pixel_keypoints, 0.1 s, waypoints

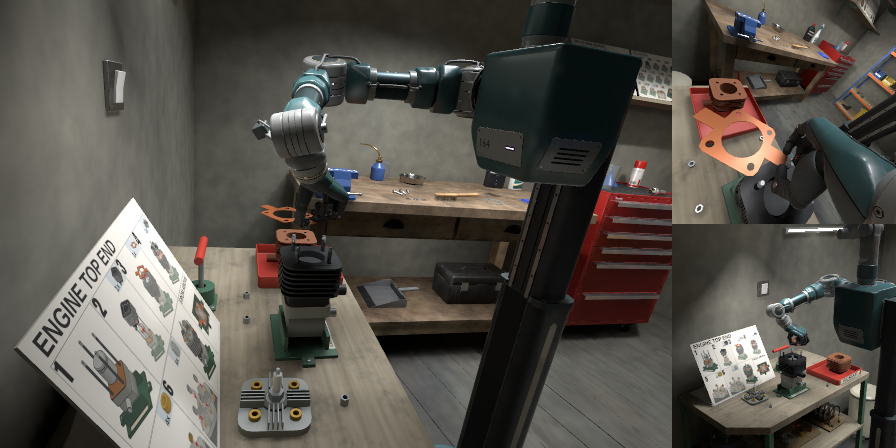R -48 4 754, -22 88 42, 62 -21 76, 7, tips 18 30 107, 18 61 108, 6 43 69, -10 41 61, -21 40 55. Base. Camera 1265, 12 -95 -30

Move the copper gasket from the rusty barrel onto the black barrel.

R487426415472519432481516420t500504497i501495497m500500500r500500501l500500500 B500500500
